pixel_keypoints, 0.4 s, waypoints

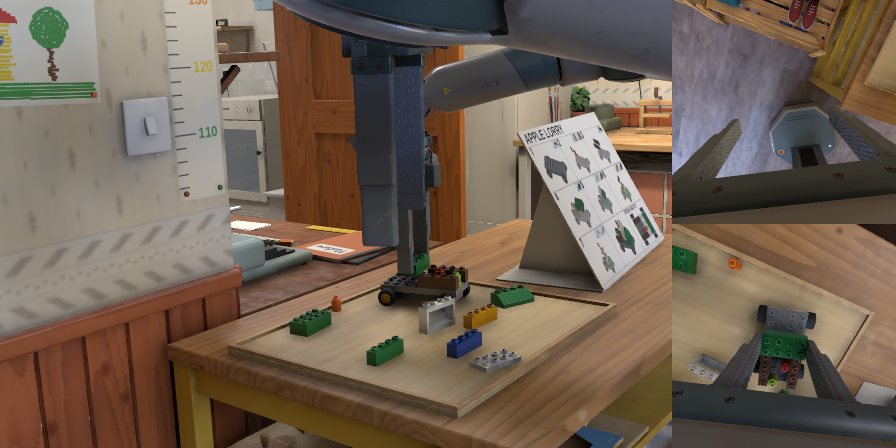R 126 58 1354, 5 98 20, 44 -20 88, 63. L 47 -11 649, 5 98 20, 24 -20 95, 128. Base. Camera 1212, -5 -98 -20

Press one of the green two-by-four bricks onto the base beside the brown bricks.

R575454501570572506585555497 L554244500574454500542508500 B500500500
